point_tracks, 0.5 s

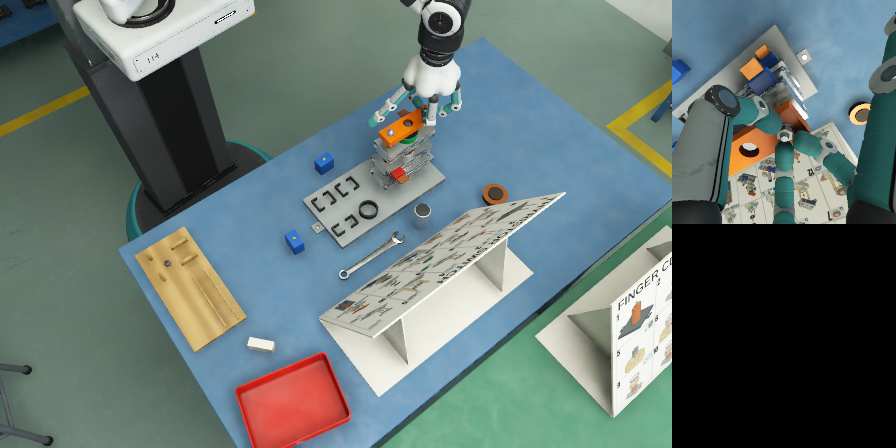R 180 -229 1080, 0 49 87, 60 70 -39, 16, tips 0 -17 133, 112 -36 130, 9 13 132, -9 13 133, -110 -35 132. Base. Camera 1025, 0 -49 -87
0: (432.6, 67.1, 0.975)
1: (417.4, 105.4, 1.087)
2: (429.3, 116.4, 1.073)
3: (0.000, -0.017, 0.133)
4: (0.112, -0.036, 0.130)
5: (0.009, 0.013, 0.132)
6: (-0.009, 0.013, 0.133)
7: (-0.110, -0.035, 0.132)
base: (0.000, 0.000, 0.000)

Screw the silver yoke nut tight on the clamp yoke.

0: (432.9, 67.2, 0.976)
1: (414.5, 111.7, 1.080)
2: (432.2, 110.2, 1.081)
3: (0.000, -0.016, 0.133)
4: (0.114, -0.037, 0.128)
5: (0.010, 0.014, 0.132)
7: (-0.114, -0.037, 0.128)
